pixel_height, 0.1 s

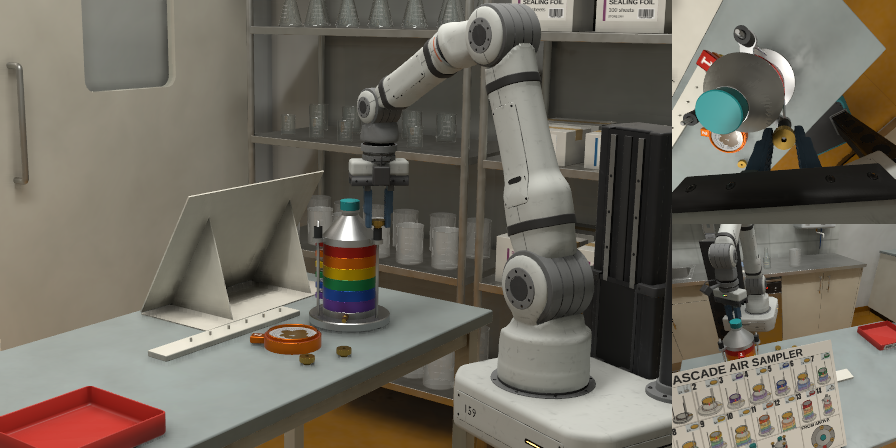R 83 404 1966, 0 100 0, 99 0 10, 26. Base. Camera 621, 0 20 98, 100 0 0

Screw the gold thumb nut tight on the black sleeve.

R377220216500561500491 B500500500
